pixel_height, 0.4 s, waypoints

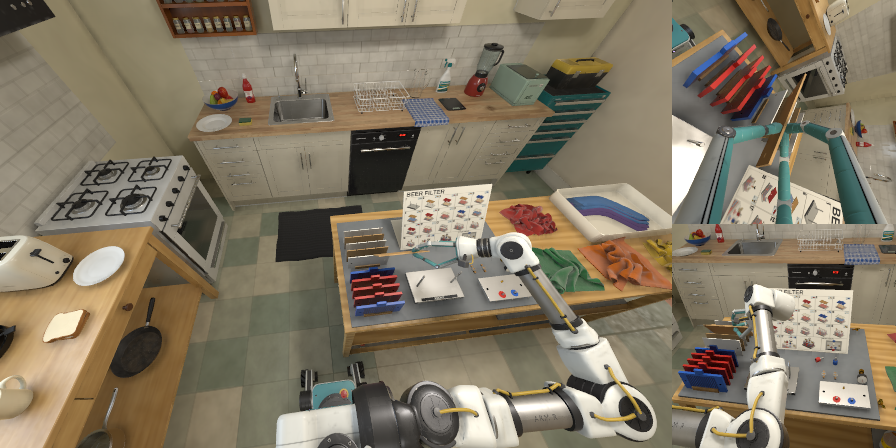R 292 728 425, -75 60 29, -9 -52 85, 0, tips 0 -9 199, 5 3 199, -4 3 199. Base. Camera 992, 0 79 61, 100 1 0

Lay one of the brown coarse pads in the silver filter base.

R433257259541501506506t500514495i488488493m513488493 B500500500
